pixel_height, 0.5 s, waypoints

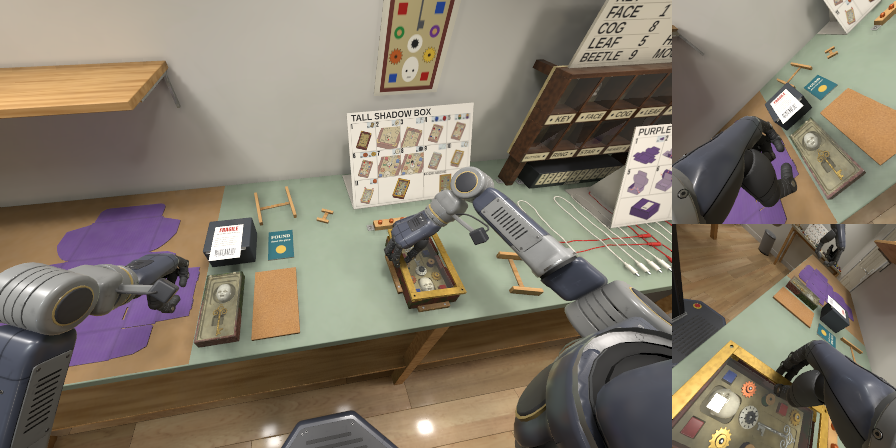R 174 548 383, 2 100 -1, -98 2 -18, 11, tips 15 40 125, 23 66 128, 4 66 127, -9 32 68, -20 34 62. L -309 475 249, 0 100 0, 2 0 -100, 9, tips 18 -30 107, 18 -64 108, 7 -44 74, -10 -40 66, -22 -39 59. Base. Camera 618, 0 74 68, 100 0 0

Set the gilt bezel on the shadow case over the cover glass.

R403260063497498502489t501514495i499493499m500493497r500500500l501500500 L179293143500500500501t500500500m500500500r500500500l500500500
